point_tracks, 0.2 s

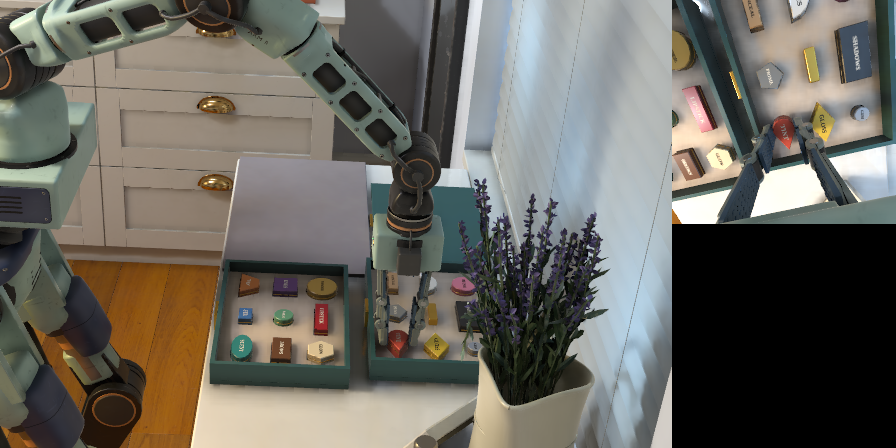R 93 156 1640, -5 86 51, 100 3 4, 31. Base. Camera 1015, 5 -86 -51
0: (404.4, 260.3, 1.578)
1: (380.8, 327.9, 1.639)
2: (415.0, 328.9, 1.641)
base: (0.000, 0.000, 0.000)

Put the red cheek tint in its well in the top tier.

0: (404.1, 262.7, 1.580)
1: (382.1, 330.1, 1.641)
2: (413.3, 331.0, 1.643)
